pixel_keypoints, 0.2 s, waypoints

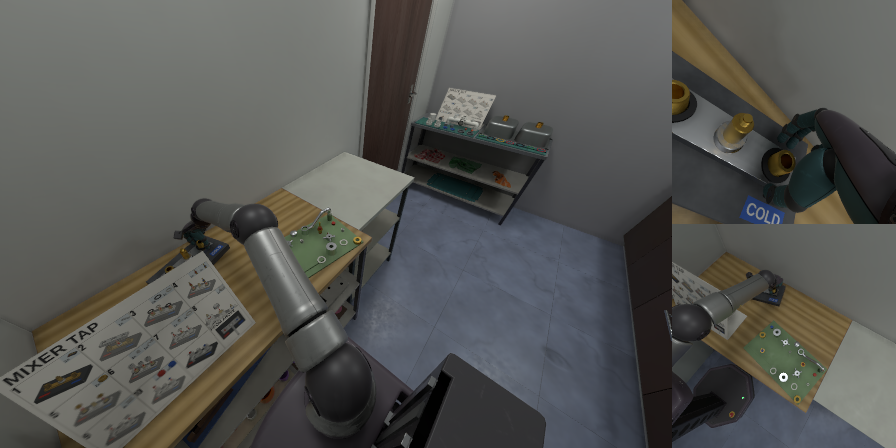R -546 79 933, -1 72 69, -91 -29 28, 55, tips 15 12 124, 24 81 125, 6 81 125, -10 40 61, -22 40 55. Base. Camera 756, 0 -73 -68

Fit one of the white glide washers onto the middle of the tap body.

R351491487370527490358521487t500500500i500501500m500500500r500500501l501499504 B500500500
